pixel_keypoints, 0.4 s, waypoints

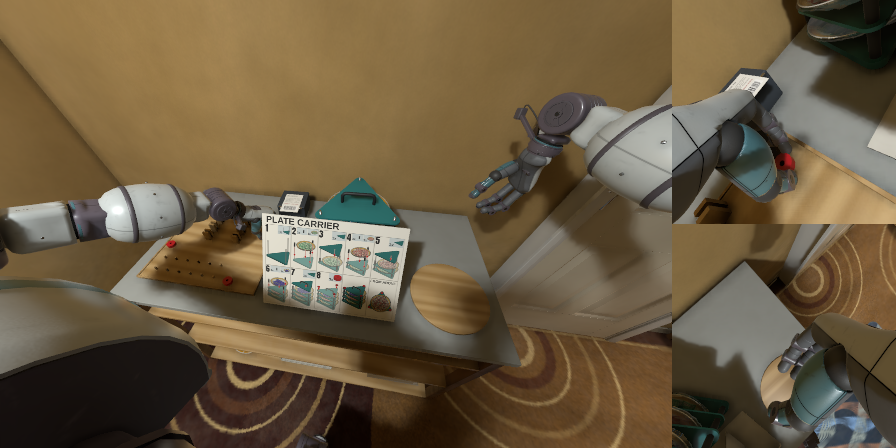R 422 -71 653, -71 55 44, 70 47 54, 44, tips 22 26 153, 30 90 154, 6 90 154. L -274 40 907, 0 70 71, -63 55 -54, 23, tips 22 -36 153, 30 -78 154, 5 -79 154. Base. Head 22 46. Camera 708, 0 -70 -72

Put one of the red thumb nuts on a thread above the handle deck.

R687422500640454504645469497t500500500i500500500m500501500 L426463464431503471436497462t500492499i500505499m500504499 B500500500
